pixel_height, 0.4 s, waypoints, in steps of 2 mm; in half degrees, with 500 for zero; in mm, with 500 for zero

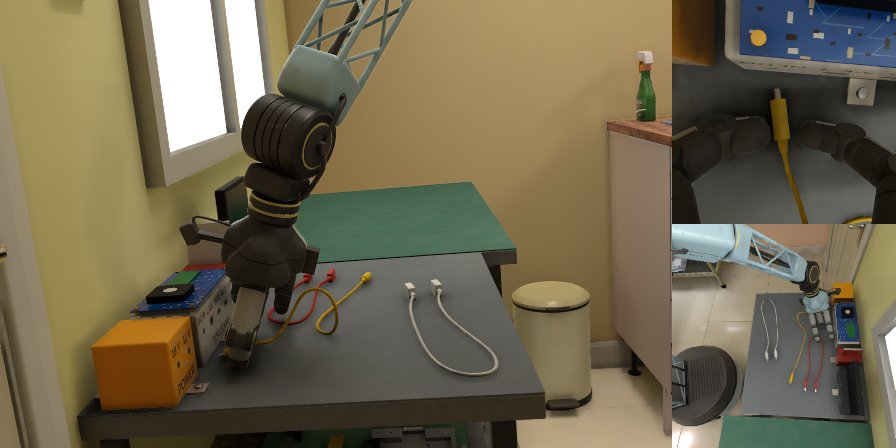R -147 318 847, -32 94 10, 6 -9 99, 20, tips 0 -23 158, 30 125 157, 0 20 160, -30 125 157. Camera 1126, -2 20 98, 100 10 0

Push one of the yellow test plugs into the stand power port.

R242349404500500500490t500505500i500499500m500495500r500500500
